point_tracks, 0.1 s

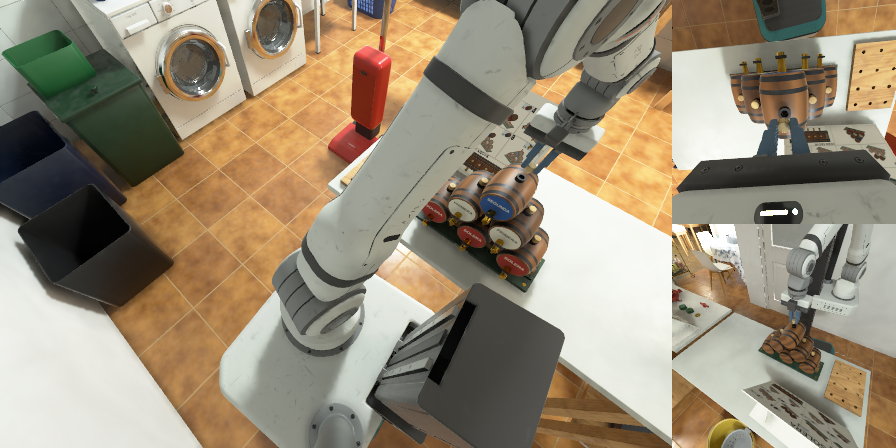R 429 -128 648, 0 49 87, -74 -58 33, 16. Base. Head -55 61. Camera 833, 0 -49 -87
0: (570.2, 120.5, 0.543)
1: (540.2, 168.3, 0.642)
2: (524.2, 159.6, 0.654)
base: (0.000, 0.000, 0.000)
head: (-0.960, 1.064)

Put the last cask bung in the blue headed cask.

0: (563.4, 127.3, 0.554)
1: (531.3, 171.3, 0.656)
2: (522.7, 166.5, 0.662)
